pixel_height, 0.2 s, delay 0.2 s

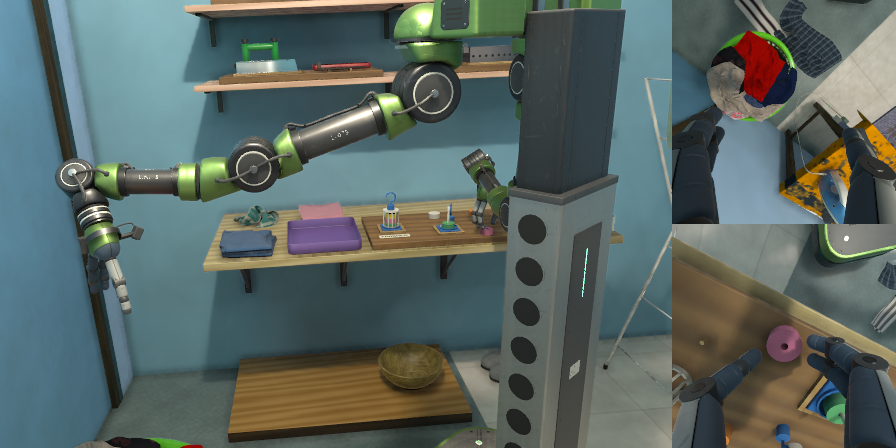R 506 611 1853, 0 100 0, -81 0 -58, 49, tips 0 -33 145, 12 33 147, -12 33 147. L -471 454 1011, 0 100 0, 66 0 -75, 126, tips 0 75 145, 12 -74 147, -12 -74 147. Base. Camera 676, -1 30 95, 100 4 0

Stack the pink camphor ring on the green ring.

R486227043500500500490t500505500i500494500m500494500 L111294222500500500500 B500500500
